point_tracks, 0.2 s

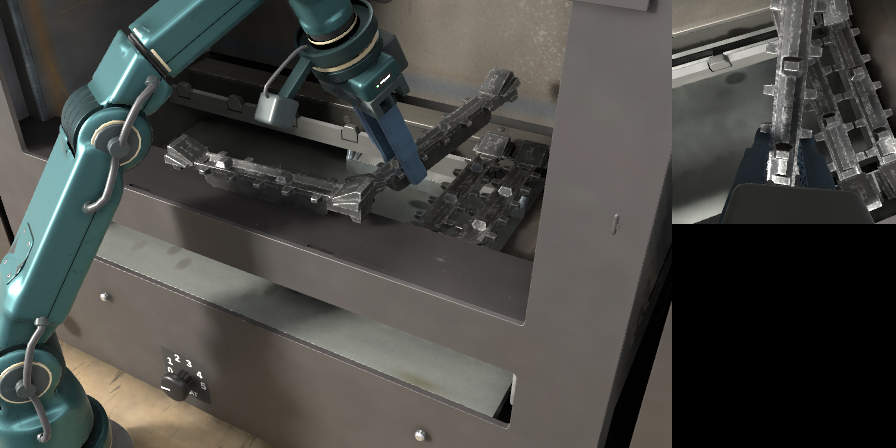R 65 -58 729, 40 59 70, 57 44 -69, 21. Camera 489, -3 -82 -57
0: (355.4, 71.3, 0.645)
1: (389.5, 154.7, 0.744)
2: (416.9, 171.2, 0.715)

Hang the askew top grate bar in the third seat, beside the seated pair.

0: (350.2, 70.5, 0.636)
1: (386.8, 161.9, 0.728)
2: (403.9, 166.1, 0.716)
